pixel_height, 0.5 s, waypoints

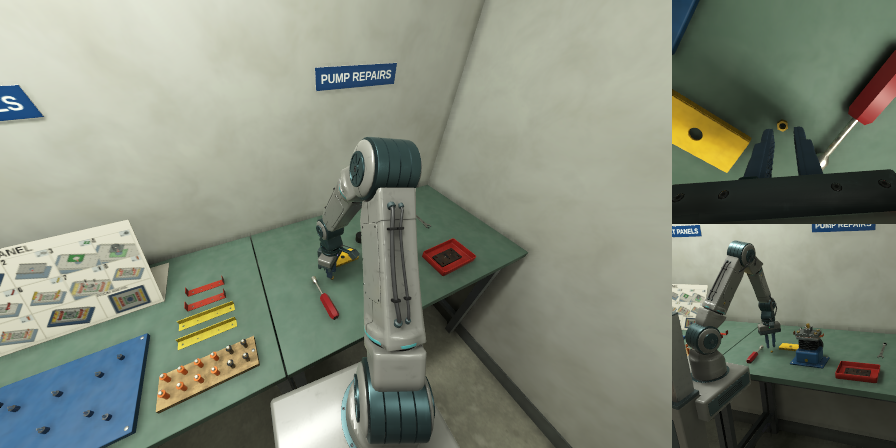R -17 686 516, 0 100 -1, -39 -1 -92, 21. Base. Head -20 41. Camera 727, 0 66 76, 100 0 0

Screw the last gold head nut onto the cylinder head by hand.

R331276011500497500500 B500500500
